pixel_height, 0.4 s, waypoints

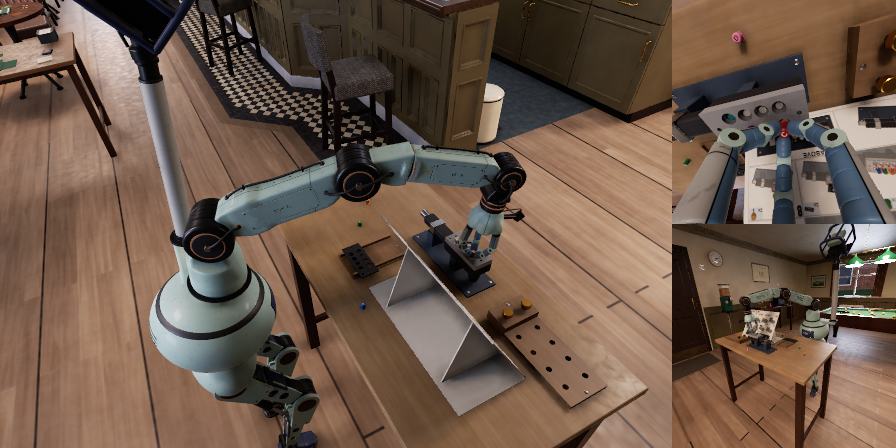R 304 874 822, -16 99 -4, -32 -9 -94, 9, tips 0 -12 147, 11 6 147, -10 6 146. Base. Camera 1003, -5 67 74, 100 8 0

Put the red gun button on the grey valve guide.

R473250126500500500491t500508496i492493495m507496496 B500500500
